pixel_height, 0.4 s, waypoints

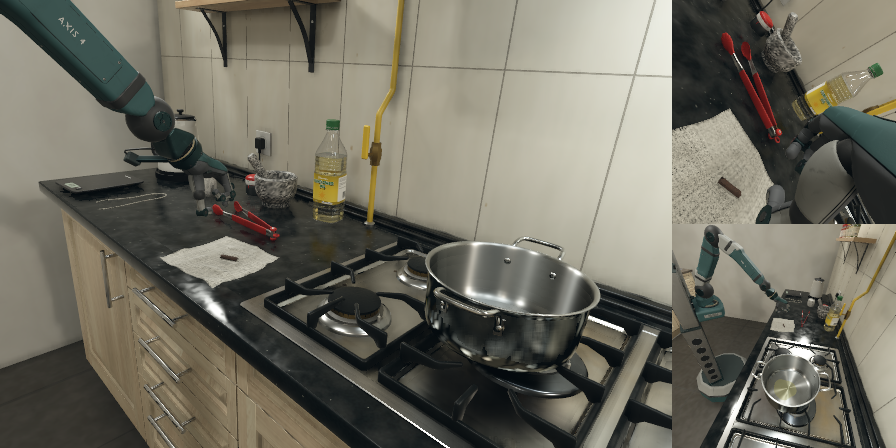R -225 286 834, 23 97 -1, 40 -9 91, 22, tips 17 21 106, 17 72 108, 7 44 75. Camera 402, 2 34 94, 100 -6 0

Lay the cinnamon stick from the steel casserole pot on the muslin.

R218208123500500500501t500500501i500500500m500500500
